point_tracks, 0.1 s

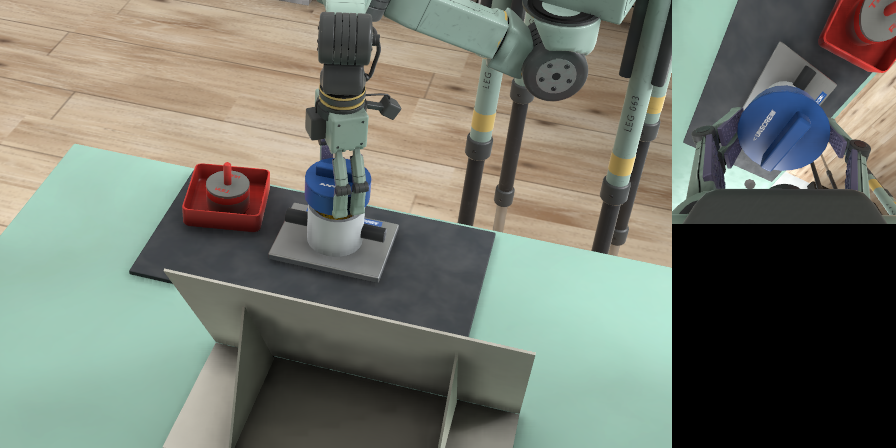R 2 -54 1625, -4 77 64, -31 -62 73, 95. Camera 1114, 4 -77 -64
0: (339.8, 117.2, 1.548)
1: (348.5, 209.9, 1.583)
2: (324.3, 163.1, 1.666)

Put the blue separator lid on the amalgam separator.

0: (339.0, 125.5, 1.557)
1: (346.8, 215.5, 1.595)
2: (324.7, 172.5, 1.671)
